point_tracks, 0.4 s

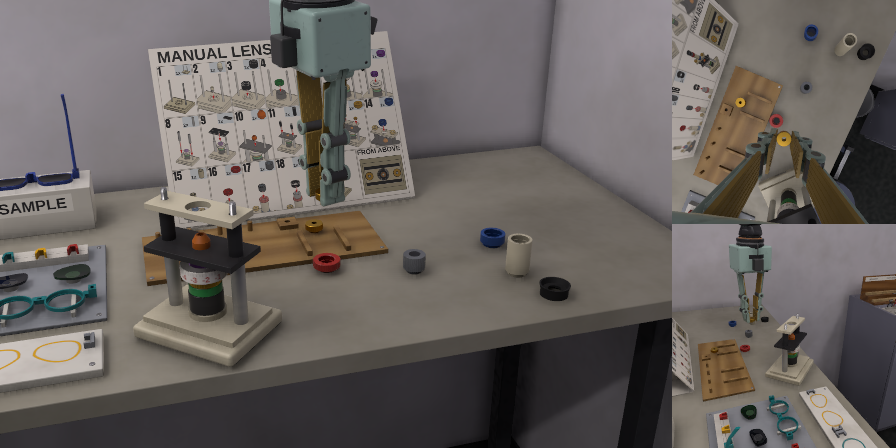R -15 -57 1063, 3 89 45, 50 37 -78, 26. Base. Camera 547, -1 -91 -42
0: (320.7, 95.4, 1.009)
1: (315.7, 175.6, 1.081)
2: (332.5, 186.9, 1.045)
base: (0.000, 0.000, 0.000)

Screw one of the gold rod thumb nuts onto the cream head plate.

0: (277.2, 68.9, 0.922)
1: (277.0, 162.5, 0.981)
2: (286.1, 167.0, 0.966)
